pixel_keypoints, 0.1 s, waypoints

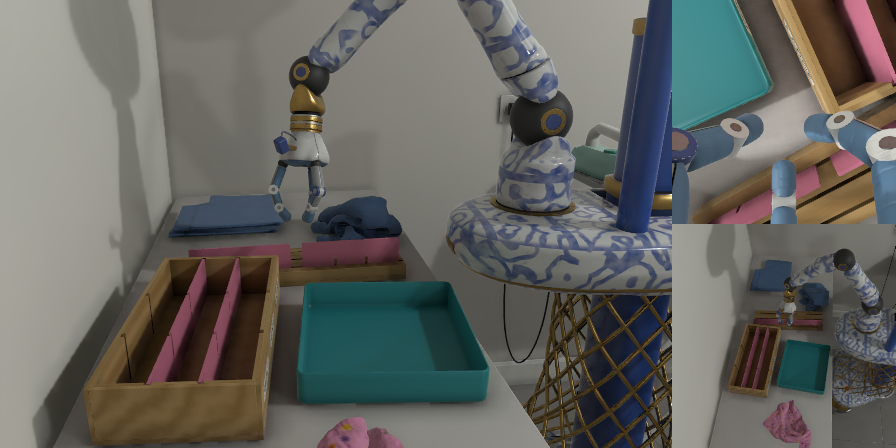R -65 -18 1088, -6 100 2, -59 -5 80, 33, tips 0 -25 147, 21 12 147, -21 12 147. Base. Camera 504, -1 -95 -32

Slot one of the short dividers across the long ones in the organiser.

R484383517486482523472477530t500499500i500500500m501501500 B500500500
